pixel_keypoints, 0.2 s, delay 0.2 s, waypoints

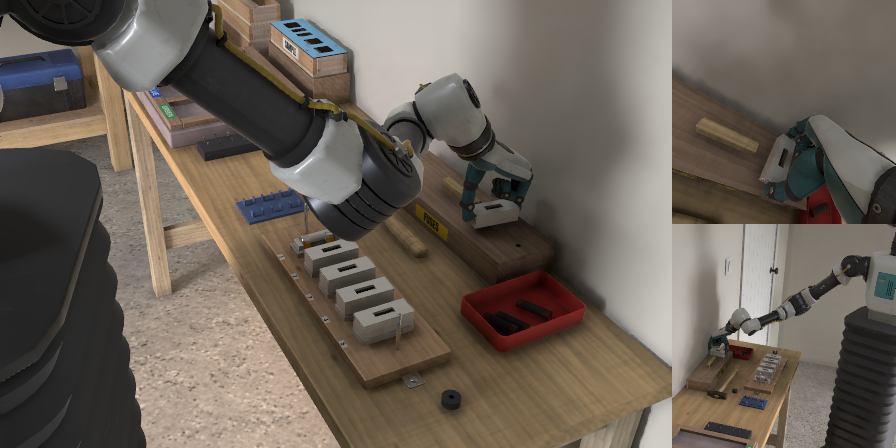R 242 -24 1173, -1 83 55, 93 -19 31, 48, tips 15 5 125, 15 92 126, 7 44 67, -10 40 59, -21 40 54. Base. Camera 1504, 1 -83 -55

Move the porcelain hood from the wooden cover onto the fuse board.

R628348477603459480634450476t502531496i502467497m500501497r499502498l500501498 B500500500
